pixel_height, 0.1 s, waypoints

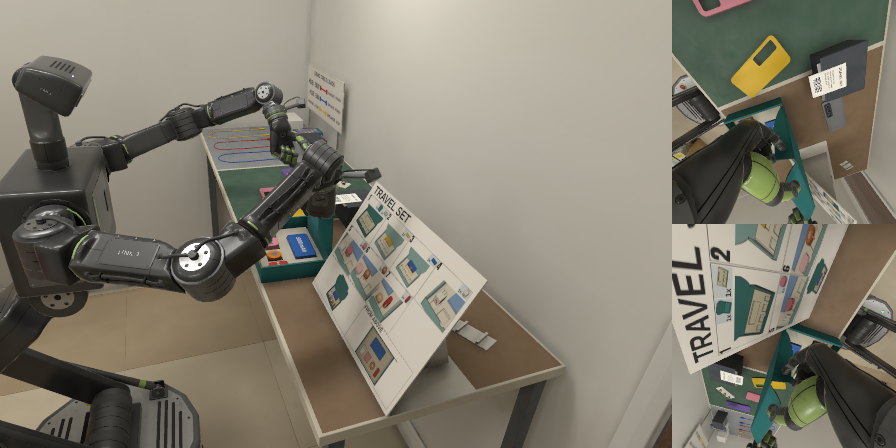R 5 451 1007, 2 20 98, -7 98 -20, 31, tips 15 15 124, 16 80 126, 7 43 74, -10 41 66, -22 39 59. L -66 452 1241, 60 20 -78, 16 -98 -12, 31, tips 15 -16 124, 15 -80 125, 6 -44 74, -10 -40 66, -21 -39 59. Base. Camera 680, 3 47 88, 100 -6 0

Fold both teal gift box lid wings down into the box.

R326192228475507494501t500500500i499502500m500500499r500500500l500500500 L303159228525493509501t500501500i500500500m501501499r500500499l501500499 B501500500
